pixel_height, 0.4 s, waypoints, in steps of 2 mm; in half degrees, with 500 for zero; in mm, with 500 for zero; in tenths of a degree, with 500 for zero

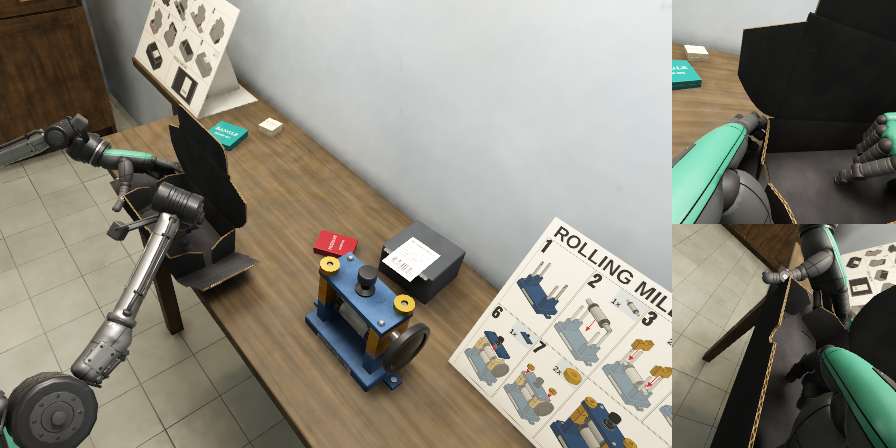R -245 723 679, 13 99 7, -46 0 89, 54, tips 13 -1 125, 14 93 125, 6 44 73, -10 41 64, -21 39 58. L -328 705 788, 51 61 -61, -76 -2 -65, 96, tips 13 33 109, 21 -128 108, 4 -125 112, -13 -119 115, -30 -111 97. Base. Camera 1559, 5 69 72, 100 -7 0

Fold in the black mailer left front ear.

R188249409498500501500t502501500i501500500m500500500r500500500l500500500 L158198426500500500500t502497502i500502501m500500500r500527506l497520511 B500500500
